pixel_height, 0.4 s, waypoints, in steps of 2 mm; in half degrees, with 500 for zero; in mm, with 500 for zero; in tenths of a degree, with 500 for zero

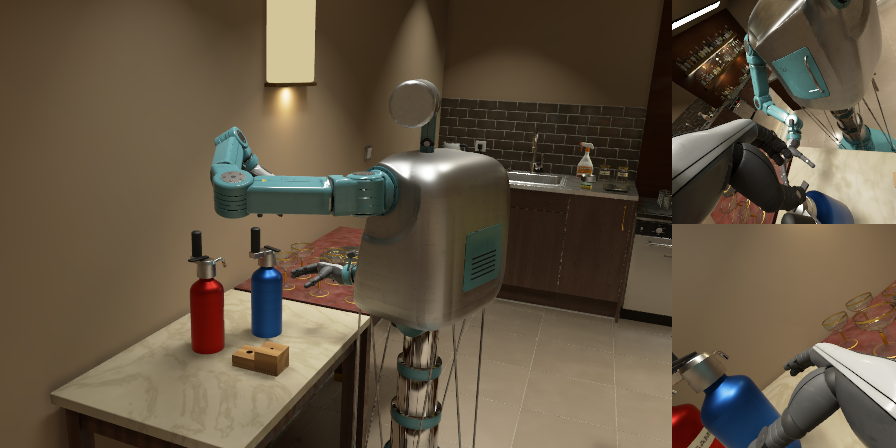R -90 646 1778, -89 24 -39, -40 0 92, 96, tips 15 -12 123, 21 105 124, 5 106 125. L -174 402 1653, 0 100 0, -91 0 -41, 42, tips 15 -19 124, 24 -75 126, 6 -76 125. Base. Camera 1668, 1 25 97, 100 -3 0

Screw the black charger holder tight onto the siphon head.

done
